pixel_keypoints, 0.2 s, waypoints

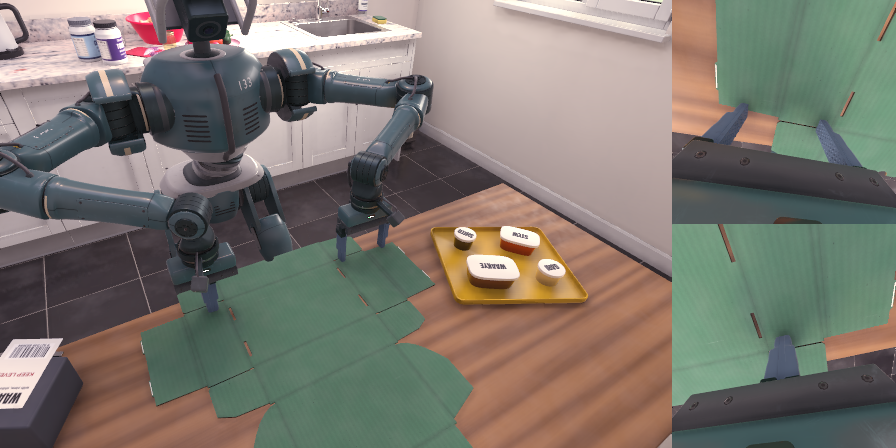R -241 155 781, -2 81 59, -87 28 -40, 0. L 60 56 926, -3 80 60, -88 27 -40, 96. Base. Camera 1473, 3 -79 -61

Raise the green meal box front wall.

R367549520383612522371619519 L527473514501547514545523516 B500500500
